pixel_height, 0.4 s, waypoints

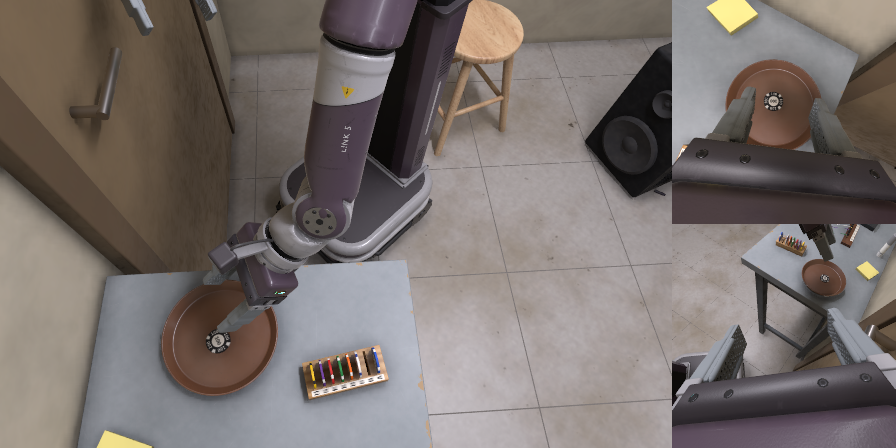R -232 467 577, 41 58 -70, -71 -29 -65, 94. L -156 618 194, -64 72 -28, -39 2 92, 62. Camera 751, 0 89 45, 100 0 0

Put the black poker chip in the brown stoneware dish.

R176015283500500500500 L225295140502500498500
